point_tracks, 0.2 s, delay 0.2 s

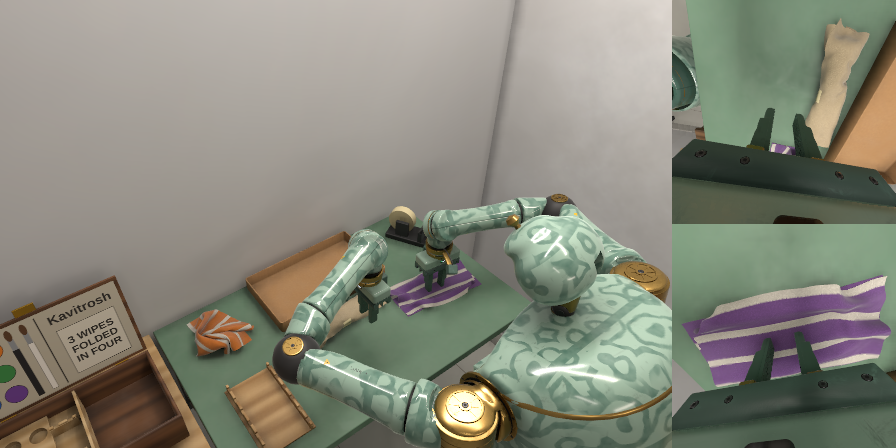R 271 165 1471, 3 77 63, -89 31 -33, 30. L 78 213 1288, 4 77 64, -55 -52 66, 27. Base. Camera 1087, -4 -77 -64
0: (437.4, 250.6, 1.395)
1: (441.1, 279.8, 1.480)
2: (426.0, 286.2, 1.463)
10: (367.0, 276.6, 1.211)
11: (361.6, 305.7, 1.303)
12: (373.1, 317.9, 1.272)
base: (0.000, 0.000, 0.000)

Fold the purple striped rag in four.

0: (437.3, 251.5, 1.397)
1: (441.0, 280.5, 1.482)
2: (425.9, 287.0, 1.465)
10: (367.0, 276.6, 1.211)
11: (361.5, 305.7, 1.303)
12: (373.1, 318.0, 1.272)
